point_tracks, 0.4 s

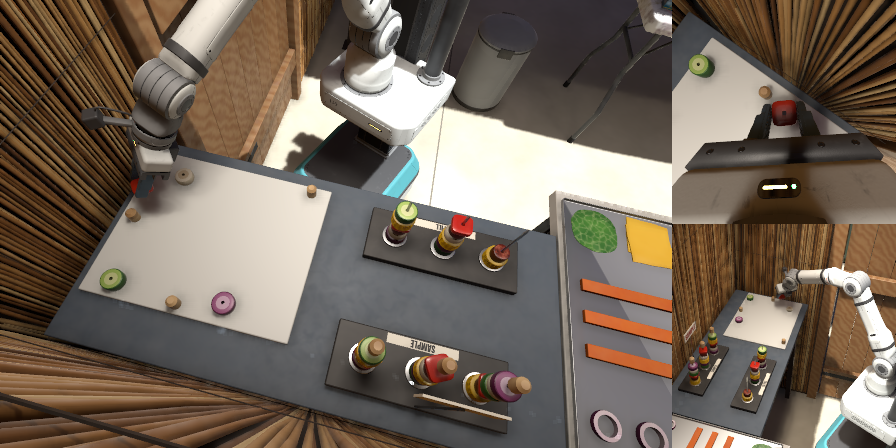R -382 -80 681, -53 57 62, -44 -82 37, 35. Camera 665, 6 -45 -89
0: (150.9, 137.1, 0.607)
1: (141.7, 193.0, 0.671)
2: (135.0, 171.1, 0.692)

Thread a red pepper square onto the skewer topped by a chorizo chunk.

0: (194.0, 129.3, 0.576)
1: (182.9, 190.7, 0.640)
2: (171.6, 169.8, 0.658)
